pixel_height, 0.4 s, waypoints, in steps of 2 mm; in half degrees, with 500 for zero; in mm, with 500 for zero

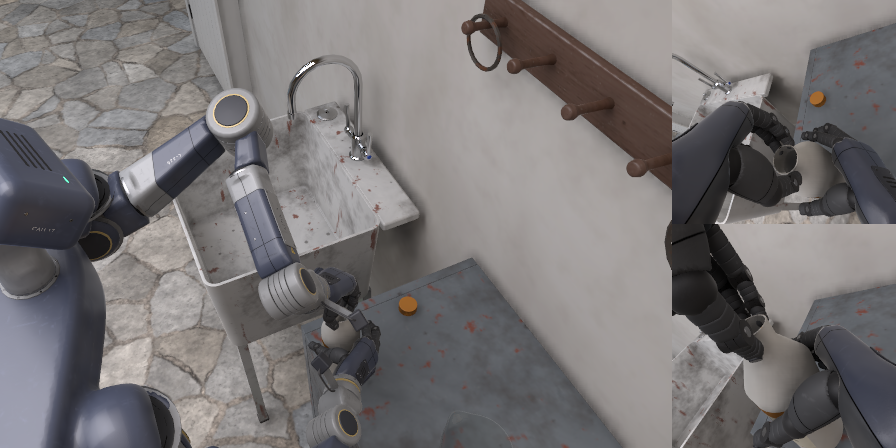R -20 978 587, -43 45 79, 87 -4 49, 94, tips 15 -8 124, 21 101 125, 4 101 125, -13 102 122, -27 99 105. L -16 893 573, 0 100 0, -50 0 -86, 26, tips 16 -28 124, 24 -69 125, 6 -69 125, -10 -42 56, -22 -42 50. Camera 2002, -2 75 67, 100 3 0

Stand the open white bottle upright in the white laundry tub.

R347349512500500500501t500500500i500500500r500500500l499502499 L336310555500498500485t502484496i499509498m500508497r500500500l500500500
